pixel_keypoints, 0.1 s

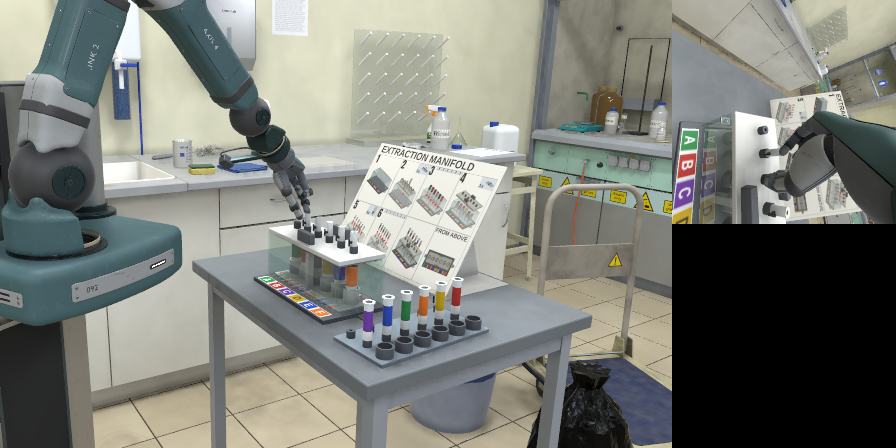R -69 -29 1302, 34 93 13, 28 -24 93, 20, tips 15 22 125, 15 69 125, 6 44 74. Base. Camera 464, 3 -97 -25

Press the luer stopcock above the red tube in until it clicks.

R449386498465473495473466500t500500500i500509501m500500499 B500500500
